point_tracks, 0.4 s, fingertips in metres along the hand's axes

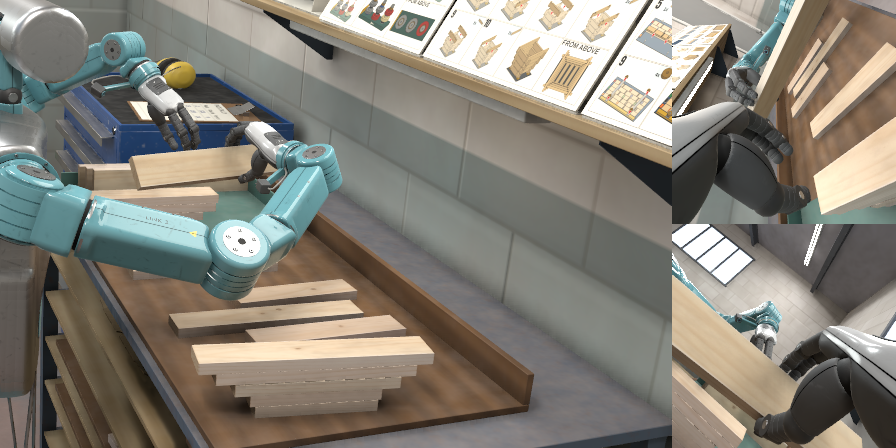R -179 -116 1889, -55 36 76, -31 -93 21, 51, tips 14 13 125, 21 79 125, 4 79 126. L -304 -155 2027, 30 87 40, -65 -13 75, 39, tips 15 -20 124, 21 -74 125, 4 -74 125. Base. Camera 696, 10 -95 -31
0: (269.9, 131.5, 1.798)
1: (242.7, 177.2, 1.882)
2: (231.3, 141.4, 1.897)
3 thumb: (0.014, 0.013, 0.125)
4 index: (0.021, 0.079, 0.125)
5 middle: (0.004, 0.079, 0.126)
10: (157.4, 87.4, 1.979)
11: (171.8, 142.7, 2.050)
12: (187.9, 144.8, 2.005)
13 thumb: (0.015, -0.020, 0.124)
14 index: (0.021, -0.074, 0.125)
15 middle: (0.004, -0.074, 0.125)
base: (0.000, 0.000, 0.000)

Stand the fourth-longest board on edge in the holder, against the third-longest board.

0: (270.0, 131.3, 1.798)
1: (241.5, 173.3, 1.883)
2: (232.6, 145.0, 1.895)
3 thumb: (0.019, 0.053, 0.113)
4 index: (0.020, 0.053, 0.119)
5 middle: (0.004, 0.065, 0.122)
10: (162.7, 77.6, 1.913)
11: (186.5, 138.9, 1.955)
12: (202.4, 131.1, 1.909)
13 thumb: (0.015, -0.019, 0.124)
